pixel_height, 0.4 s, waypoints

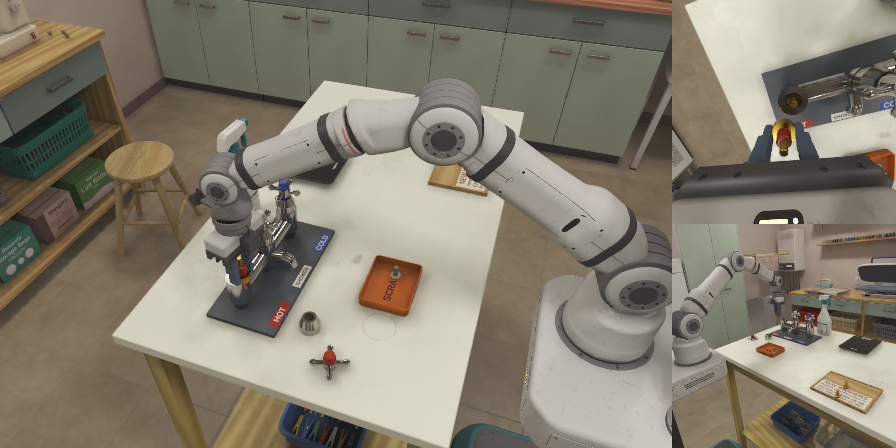R -194 759 723, -1 100 -1, 52 1 85, 30. Base. Camera 900, -1 66 75, 100 1 0

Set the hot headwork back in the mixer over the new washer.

R233259144501502500491 B500500500
